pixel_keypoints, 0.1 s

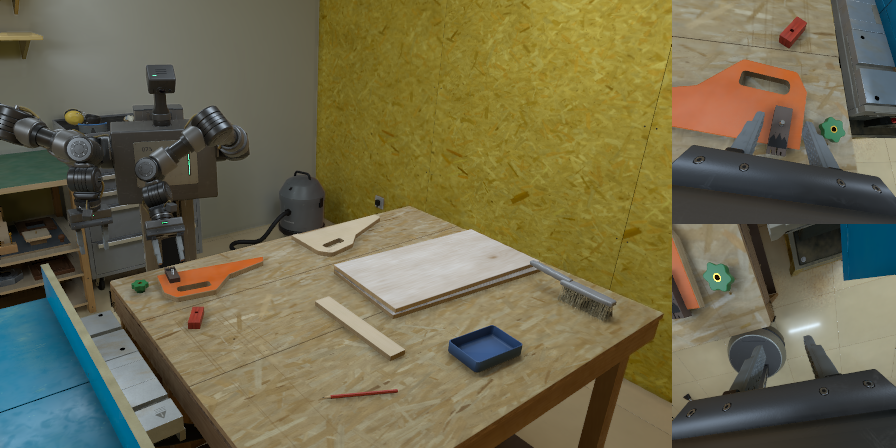R -707 68 1601, -3 93 37, -82 19 -54, 54. L -495 104 1641, 27 93 -24, -89 14 -44, 54. Base. Camera 808, 4 -93 -38

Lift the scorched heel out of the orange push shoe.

R254476500 L327499502 B500500500
